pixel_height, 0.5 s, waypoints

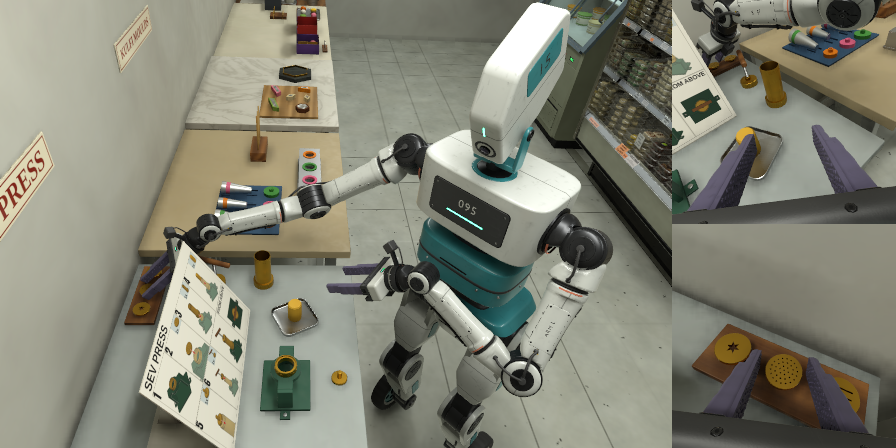R -483 1064 981, -70 67 -26, -35 0 94, 57. L 61 957 934, -72 52 45, 53 1 84, 70. Base. Camera 1103, 3 63 77, 100 -5 0

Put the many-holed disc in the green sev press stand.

R146285039500500500494 L339278146 B500500500
